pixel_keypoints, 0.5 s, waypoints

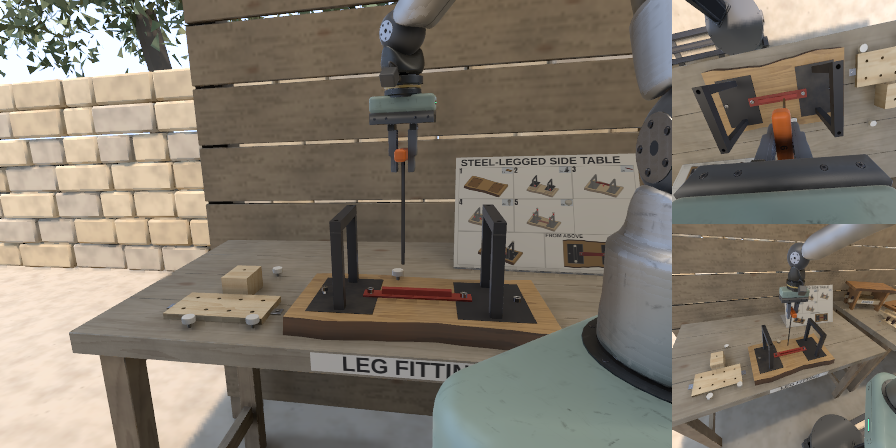R 121 -106 759, 4 97 22, -95 -3 31, 19. Camera 355, -4 -97 -22

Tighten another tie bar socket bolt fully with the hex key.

R535335529541434542532435515
